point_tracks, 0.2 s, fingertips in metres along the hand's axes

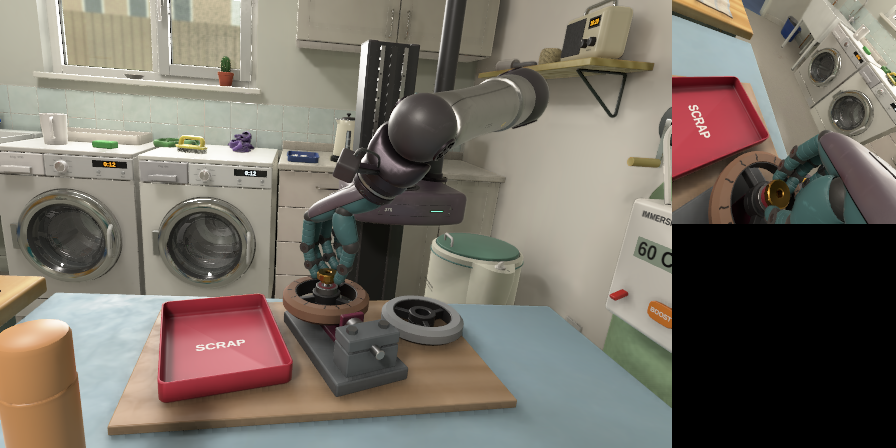R -11 67 594, -5 96 28, -78 -22 59, 21, tips 15 27 124, 22 64 126, 4 61 125, -13 56 121, -27 58 109. Camera 330, 7 -96 -28
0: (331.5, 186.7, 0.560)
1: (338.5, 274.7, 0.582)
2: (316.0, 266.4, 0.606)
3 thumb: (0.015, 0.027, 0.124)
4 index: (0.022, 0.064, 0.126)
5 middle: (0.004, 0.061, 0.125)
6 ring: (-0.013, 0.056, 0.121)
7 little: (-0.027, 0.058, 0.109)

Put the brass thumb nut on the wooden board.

0: (332.4, 185.0, 0.557)
1: (335.7, 270.0, 0.591)
2: (317.0, 268.5, 0.591)
3 thumb: (0.018, 0.042, 0.120)
4 index: (0.021, 0.052, 0.122)
5 middle: (0.004, 0.058, 0.124)
